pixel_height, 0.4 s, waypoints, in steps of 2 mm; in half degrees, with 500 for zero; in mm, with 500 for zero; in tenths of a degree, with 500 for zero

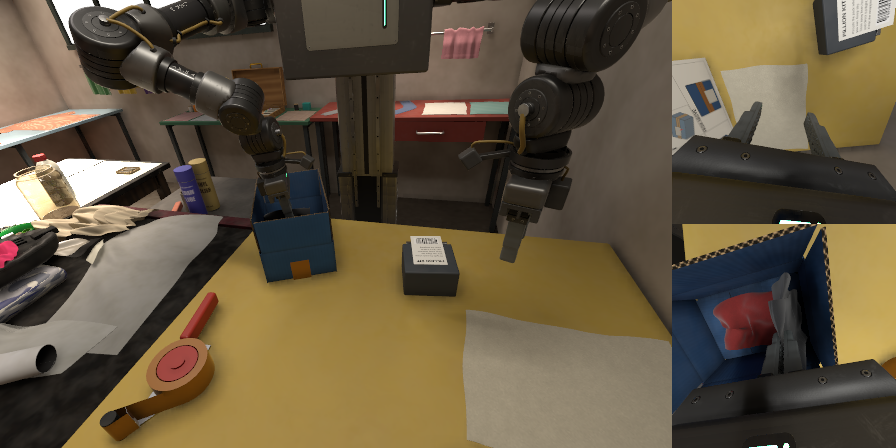R -149 401 671, 14 99 2, 14 0 -99, 3. L 255 314 398, 0 100 1, 59 -1 81, 60. Base. Camera 1366, -4 54 84, 100 8 0

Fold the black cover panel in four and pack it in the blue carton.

R290216474501500500498 L513241526 B500500500
